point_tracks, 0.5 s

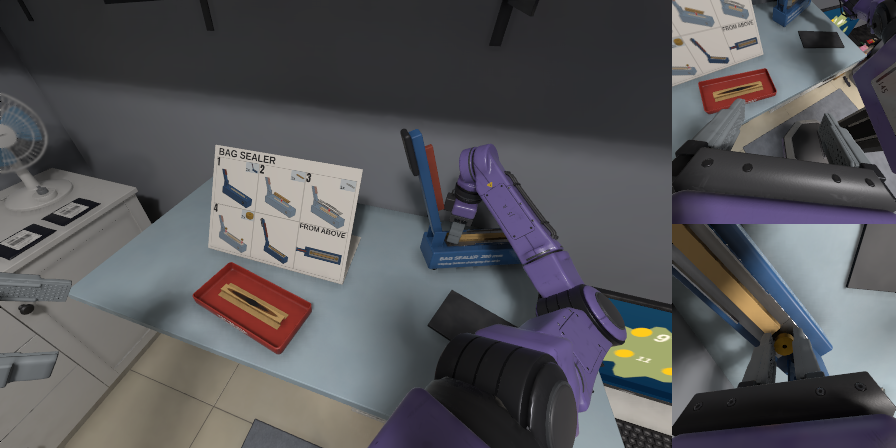R 315 28 758, 1 76 65, -43 59 -68, 25. L -315 109 311, 69 22 69, 50 54 -68, 94. Base. Camera 1453, 0 -76 -65
0: (466.7, 196.6, 0.680)
1: (454.7, 228.4, 0.774)
2: (452.2, 238.8, 0.743)
10: (-159.8, 325.3, 0.229)
11: (36.0, 369.2, 0.273)
12: (55.8, 286.8, 0.350)
base: (0.000, 0.000, 0.000)

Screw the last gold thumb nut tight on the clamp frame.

0: (466.6, 196.7, 0.680)
1: (452.7, 226.3, 0.780)
2: (454.0, 241.1, 0.737)
10: (-161.6, 326.2, 0.228)
11: (35.1, 370.0, 0.272)
12: (55.1, 287.2, 0.349)
